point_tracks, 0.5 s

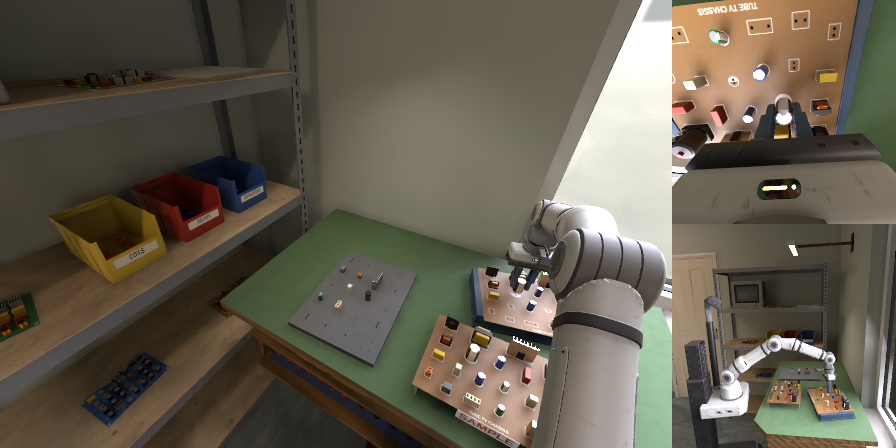R 519 169 818, 0 84 54, -95 -17 26, 23. Base. Camera 659, 0 -84 -54
0: (534.9, 249.2, 0.754)
1: (527.7, 284.7, 0.813)
2: (510.5, 281.3, 0.824)
base: (0.000, 0.000, 0.000)

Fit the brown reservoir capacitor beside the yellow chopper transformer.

0: (533.6, 252.8, 0.760)
1: (522.2, 286.8, 0.822)
2: (513.8, 285.1, 0.828)
